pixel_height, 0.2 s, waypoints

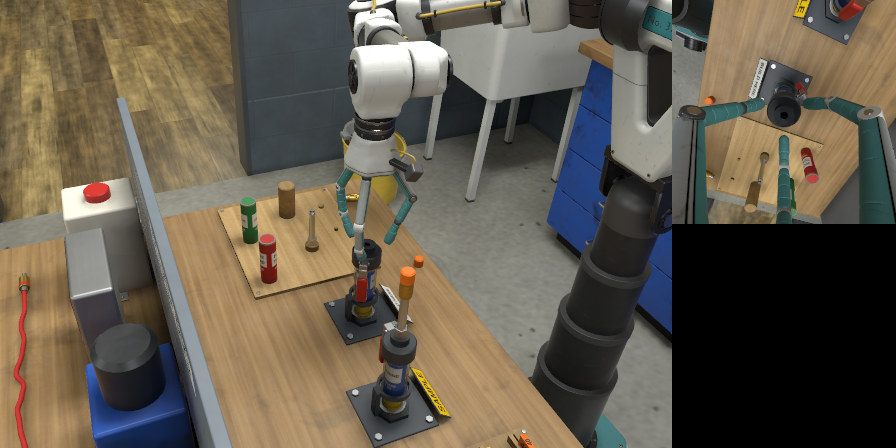R 67 636 808, 0 100 -1, -97 0 -24, 58, tips 0 -36 199, 31 17 199, -31 18 200. Base. Camera 804, 1 60 80, 100 -2 0

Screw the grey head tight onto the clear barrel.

R367240168500427500499t500500500i500500500m500500500
